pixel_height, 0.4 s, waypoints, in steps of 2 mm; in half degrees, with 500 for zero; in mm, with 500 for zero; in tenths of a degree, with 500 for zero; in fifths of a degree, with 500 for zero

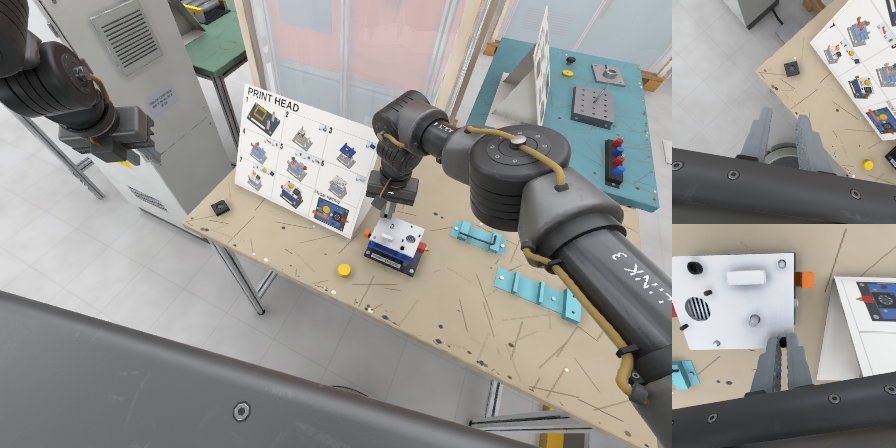R 129 617 465, 0 100 0, -96 0 27, 8. L -353 384 418, -6 92 38, 99 0 15, 27. Base. Head 14 55. Camera 1579, 0 82 57, 100 0 0

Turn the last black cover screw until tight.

R385212480500504500492 L143157597 B500500500
